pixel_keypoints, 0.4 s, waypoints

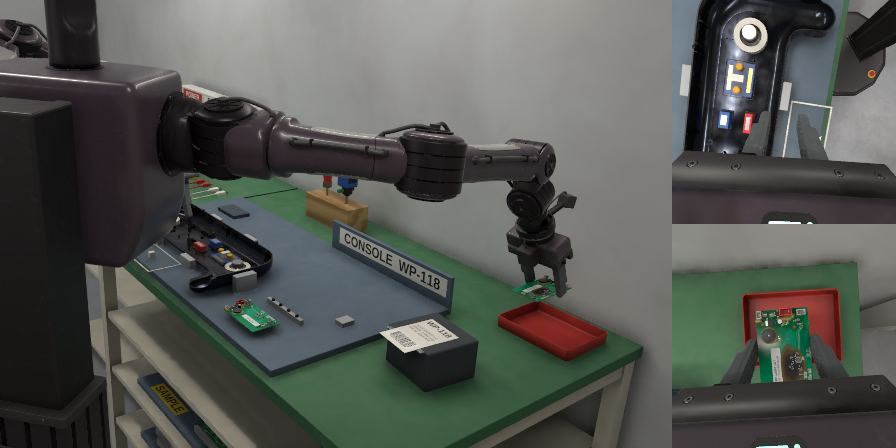R 401 114 1348, 29 78 56, 63 29 -72, 60. L -353 -25 1587, 19 98 8, -75 19 -63, 30. Base. Camera 664, 4 -94 -34

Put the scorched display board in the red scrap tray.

R711547523703605520734627524 L334404500 B500500500
